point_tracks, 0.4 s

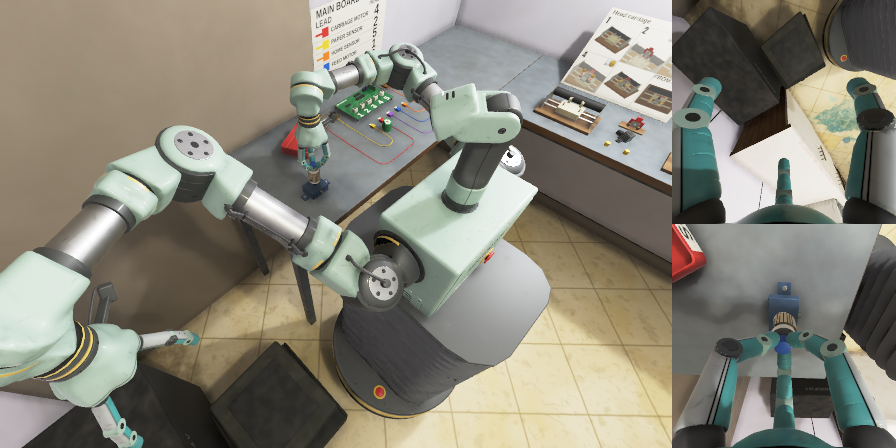R -69 -186 948, 1 58 81, 30 77 -56, 12, tips 0 -14 146, 11 6 146, -13 8 147. L -292 231 464, 1 58 81, 73 -56 39, 142, tips 0 82 147, 71 -41 147, -71 -41 147. Base. Camera 787, -1 -58 -81
0: (309.5, 129.8, 0.850)
1: (311.3, 158.8, 0.957)
2: (314.0, 165.7, 0.939)
3: (0.000, -0.014, 0.146)
4: (0.011, 0.006, 0.146)
5: (-0.013, 0.008, 0.147)
10: (88.1, 358.4, 0.367)
11: (190.4, 338.6, 0.496)
12: (84.4, 419.7, 0.433)
13: (0.000, 0.082, 0.147)
14: (0.071, -0.041, 0.147)
15: (-0.071, -0.041, 0.147)
base: (0.000, 0.000, 0.000)

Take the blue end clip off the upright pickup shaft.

0: (309.3, 128.2, 0.845)
1: (310.7, 159.1, 0.948)
2: (314.0, 162.8, 0.938)
3: (0.000, 0.002, 0.137)
4: (-0.009, -0.004, 0.133)
5: (0.010, -0.007, 0.131)
10: (88.2, 358.6, 0.367)
11: (190.3, 338.7, 0.496)
12: (84.3, 419.9, 0.433)
